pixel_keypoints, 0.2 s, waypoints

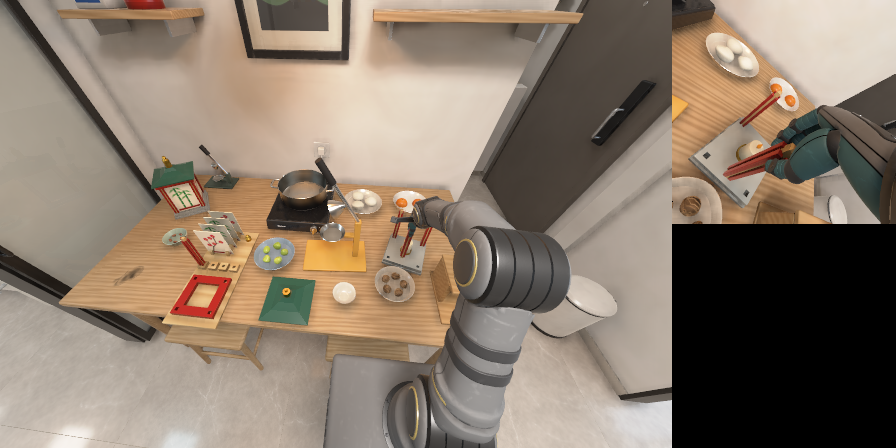R 257 25 763, 1 70 72, 33 -68 66, 13, tips 13 26 105, 20 51 105, 5 51 105. Base. Head 6 46. Camera 789, 0 -70 -72

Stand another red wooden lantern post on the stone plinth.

R599478515588520519588514508t501514496i499492497m500494498 B500500500
